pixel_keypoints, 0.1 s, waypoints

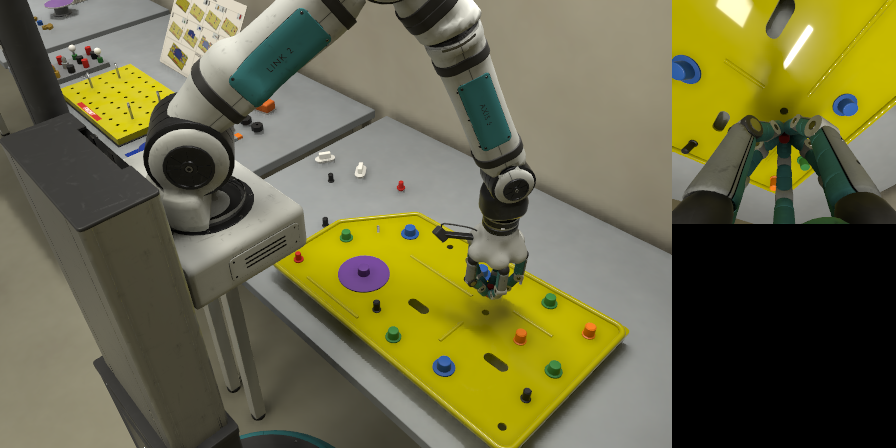R 285 117 1113, 6 77 64, 92 -29 27, 8, tips 0 -12 146, 12 -4 146, 8 10 146, -7 10 146, -12 -4 146. Base. Camera 885, -6 -77 -64

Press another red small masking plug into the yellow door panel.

R658540519646612519655607517t500512493i483506488m488484486r511483486l518506488 B500500500
